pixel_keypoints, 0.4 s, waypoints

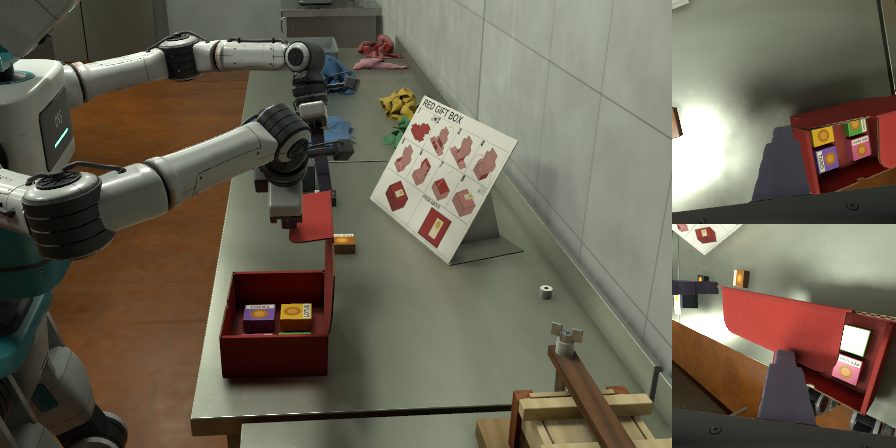R -76 -6 1258, -2 44 90, 3 90 -44, 0. L -20 -67 1509, 15 99 6, -2 6 -100, 0. Base. Camera 750, -1 -92 -40

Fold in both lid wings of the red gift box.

R447382461450439463450455463 L479357500489448498489447502 B500500500
